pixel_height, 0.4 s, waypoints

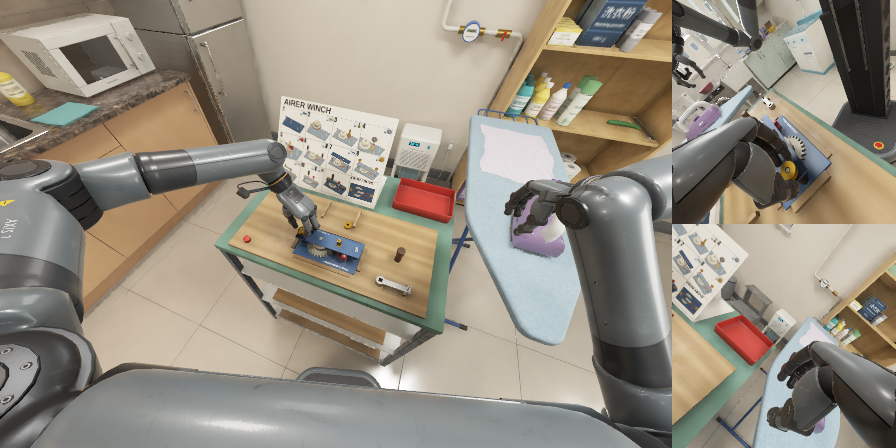R 397 383 307, -1 100 0, 25 0 97, 38, tips 17 19 124, 26 74 125, 6 74 125, -13 40 67. L -103 535 397, -1 100 1, -86 -1 52, 29, tips 17 -24 124, 26 -69 125, 6 -69 124, -13 -40 65. Camera 615, 0 79 61, 100 0 0

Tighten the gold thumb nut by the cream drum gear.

R517219233500500499501t499501500i500500500r500500500 L300228080501416499499t500500500i500500500m500500500r500500501
